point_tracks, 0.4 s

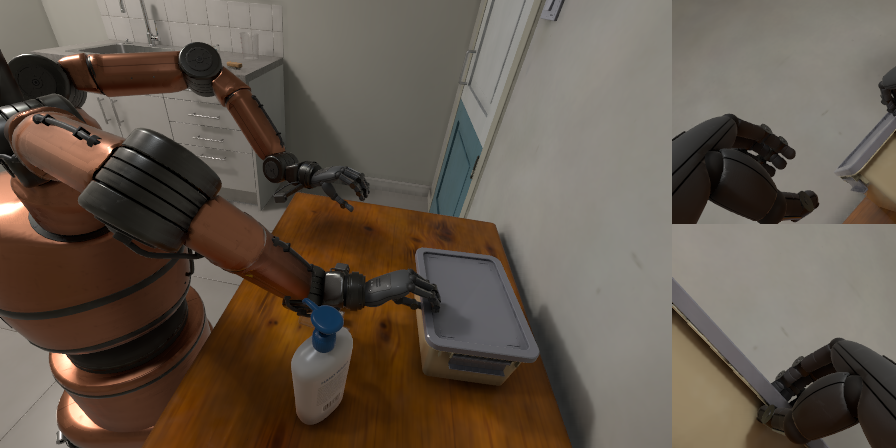R 160 135 565, 80 52 30, 60 -62 -51, 11, tips 12 25 104, 16 48 105, 3 49 105, -10 50 102. L 43 -50 716, 69 72 0, -52 49 70, 34, tips 13 -16 105, 18 -62 105, 3 -63 105, -10 -63 102. Camera 537, 6 -81 -59
0: (374.2, 267.4, 0.529)
1: (420.2, 304.6, 0.573)
2: (433.2, 296.0, 0.557)
3: (0.012, 0.025, 0.104)
4: (0.016, 0.048, 0.105)
5: (0.003, 0.049, 0.105)
6: (-0.010, 0.050, 0.102)
10: (316.9, 161.1, 0.716)
11: (347.8, 206.7, 0.735)
12: (361.3, 193.5, 0.697)
13: (0.013, -0.016, 0.105)
14: (0.018, -0.062, 0.105)
15: (0.003, -0.063, 0.105)
16: (-0.010, -0.063, 0.102)

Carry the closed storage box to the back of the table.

0: (393.9, 269.2, 0.529)
1: (441.2, 308.1, 0.564)
2: (450.2, 302.9, 0.553)
3: (0.015, 0.053, 0.092)
4: (0.017, 0.034, 0.098)
5: (0.004, 0.040, 0.101)
6: (-0.010, 0.044, 0.101)
10: (310.6, 143.5, 0.740)
11: (340.6, 188.1, 0.758)
12: (353.3, 174.4, 0.721)
15: (0.003, -0.062, 0.105)
